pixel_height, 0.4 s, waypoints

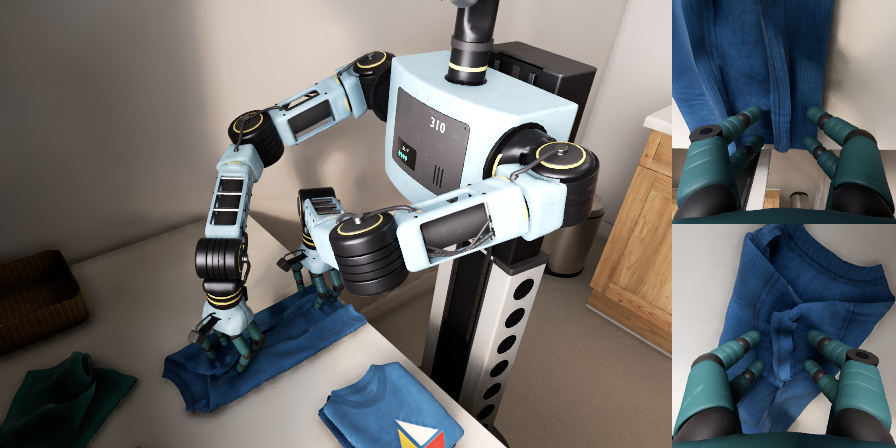R -173 726 639, 0 100 0, -90 0 44, 46, tips 18 -31 131, 19 31 131, -19 30 131, -19 -30 131. L -22 731 814, 0 100 0, -61 0 80, 45, tips 18 31 131, 19 -30 131, -19 -31 131, -19 31 131. Base. Camera 759, 1 56 83, 100 -3 0

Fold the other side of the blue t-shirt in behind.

R236353032500500500513t500493500i500507500m500508500r500493500 L319294029500500500514t500507500i500492500m500492500r500507500 B500500500
